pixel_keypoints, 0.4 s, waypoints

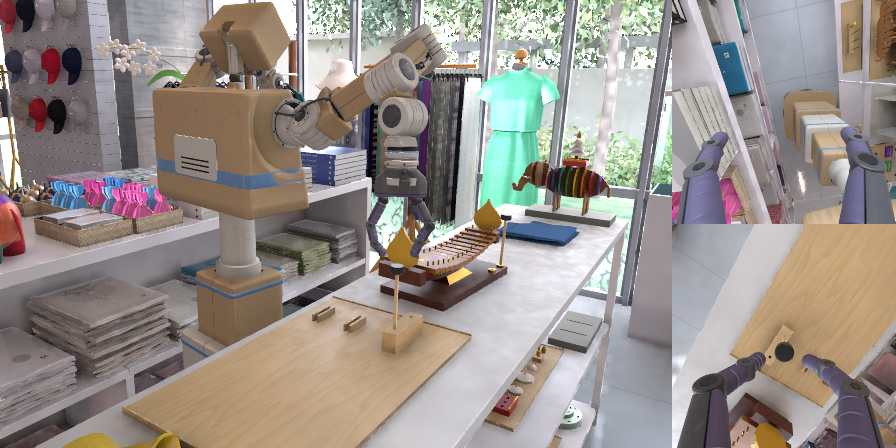R 113 45 994, -2 99 15, -100 -3 7, 42, tips 0 -29 146, 0 29 146. L -218 -239 1875, -1 97 25, 72 18 -66, 126, tips 0 75 146, 0 -74 147. Base. Camera 498, 1 -97 -25

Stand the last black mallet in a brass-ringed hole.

R562463509578562509541560509t500501500i500499500 L435341500450397500422391500 B500500500
